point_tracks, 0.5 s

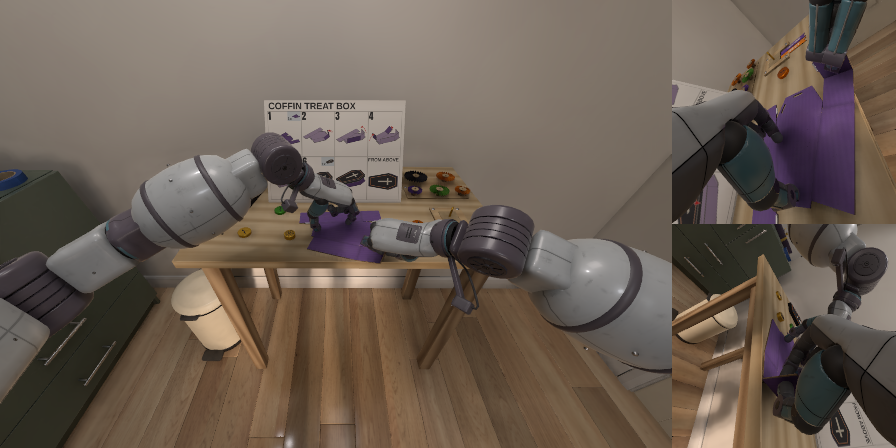R 109 58 570, -3 26 97, -92 -38 7, 0, tips 24 43 133, 29 61 134, 9 54 81. L -7 0 662, -3 63 78, -95 23 -22, 44, tips 17 -14 152, 21 -103 153, 8 -54 93. Base. Head 0 40. Camera 445, 0 -77 -64
0: (395.2, 237.6, 0.454)
1: (385.4, 249.4, 0.569)
2: (377.4, 246.1, 0.571)
3: (0.024, 0.043, 0.133)
4: (0.029, 0.061, 0.134)
5: (0.009, 0.054, 0.081)
10: (333.5, 190.8, 0.569)
11: (321.3, 225.6, 0.655)
12: (343.5, 220.2, 0.670)
13: (0.017, -0.014, 0.152)
14: (0.021, -0.103, 0.153)
15: (0.008, -0.054, 0.093)
base: (0.000, 0.000, 0.000)
head: (-0.005, 0.699)

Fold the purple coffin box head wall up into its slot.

0: (378.2, 233.8, 0.467)
1: (381.8, 249.8, 0.576)
2: (373.3, 247.9, 0.581)
3: (0.025, 0.048, 0.131)
4: (0.029, 0.058, 0.132)
5: (0.009, 0.055, 0.079)
10: (333.2, 195.2, 0.580)
11: (323.8, 228.5, 0.667)
12: (340.6, 224.5, 0.678)
13: (0.018, -0.020, 0.151)
14: (0.023, -0.098, 0.153)
15: (0.009, -0.054, 0.093)
head: (-0.007, 0.699)
